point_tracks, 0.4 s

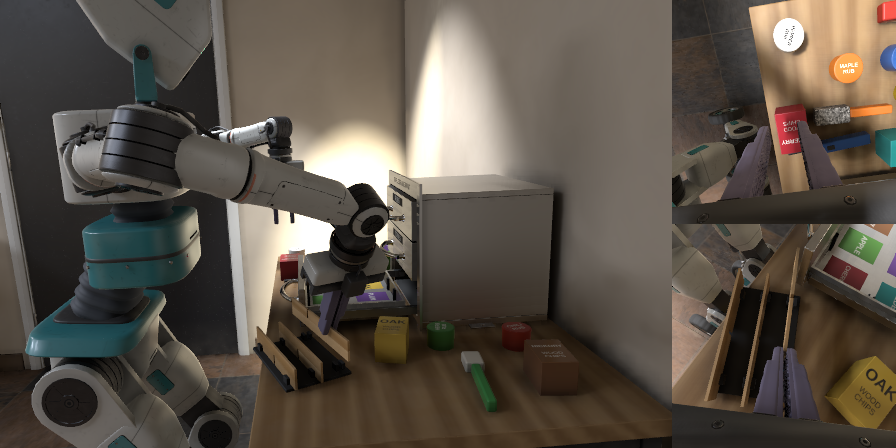R -14 177 856, -20 76 62, 89 -13 44, 3. L -148 -14 1403, 4 98 20, 100 -5 6, 34. Base. Camera 417, -4 -98 -20
0: (341.3, 276.4, 0.782)
1: (320.9, 325.2, 0.851)
2: (332.8, 322.3, 0.861)
10: (280.8, 176.6, 1.380)
11: (292.8, 217.7, 1.405)
12: (274.0, 218.7, 1.401)
base: (0.000, 0.000, 0.000)

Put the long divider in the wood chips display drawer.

0: (328.4, 238.3, 0.807)
1: (307.9, 282.8, 0.885)
2: (317.8, 280.7, 0.894)
10: (280.7, 176.6, 1.380)
11: (292.7, 217.8, 1.405)
12: (274.0, 218.8, 1.402)
